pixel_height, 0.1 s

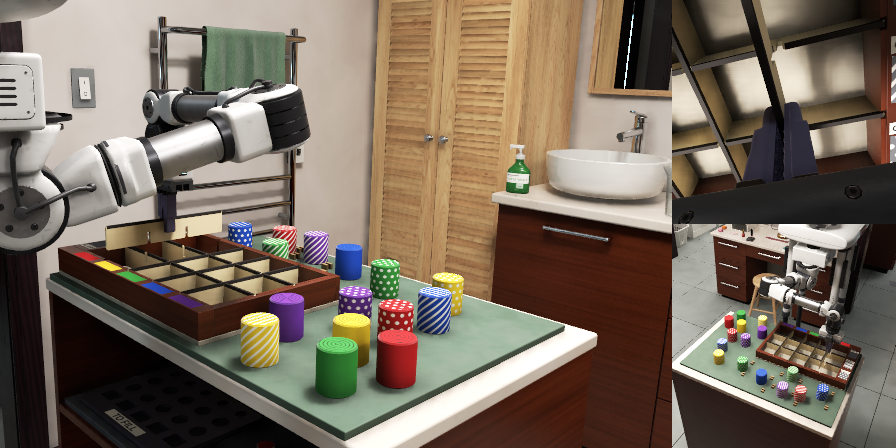R -314 293 1276, 0 100 -1, -71 1 71, 3. Base. Camera 405, 1 22 98, 100 -3 0

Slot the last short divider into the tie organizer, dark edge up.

R164228103501500500497 B500500500
